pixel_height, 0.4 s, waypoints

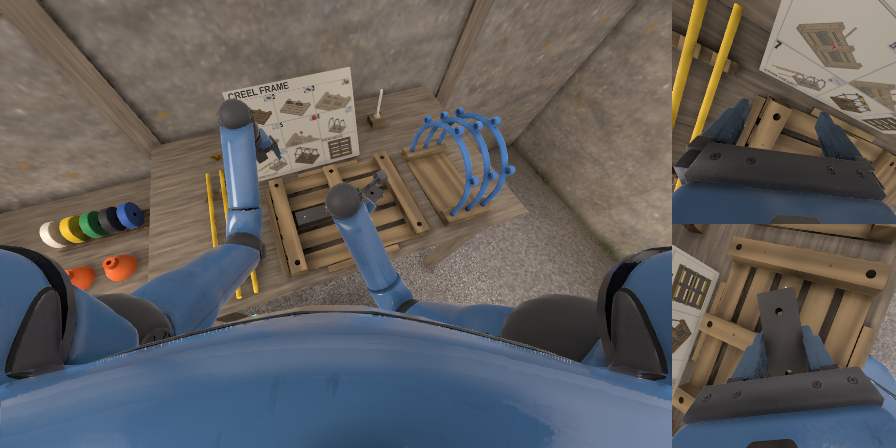R 82 594 374, 30 81 50, 75 12 -65, 50. L -235 592 524, -1 97 23, 81 -13 57, 94. Base. Head 0 63. Camera 725, 0 89 45, 100 0 0

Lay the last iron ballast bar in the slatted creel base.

R363201134501500500490 L263162133500500500500 B513561383 E499500
